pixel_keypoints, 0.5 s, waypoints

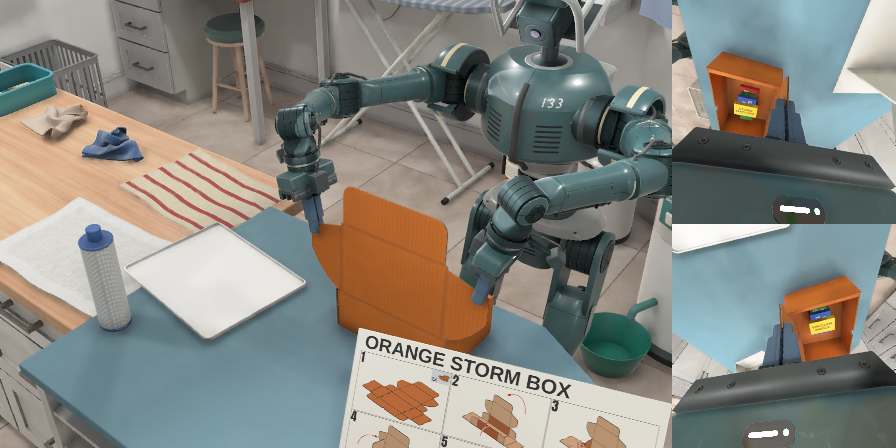R -38 4 1568, 18 92 35, 71 -37 60, 2. L 245 122 1366, -20 76 62, -57 43 -70, 2. Base. Camera 1086, -4 -83 -55

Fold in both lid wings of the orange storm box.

R483409510487497510494495505 L670513522645599516646590514 B500500500
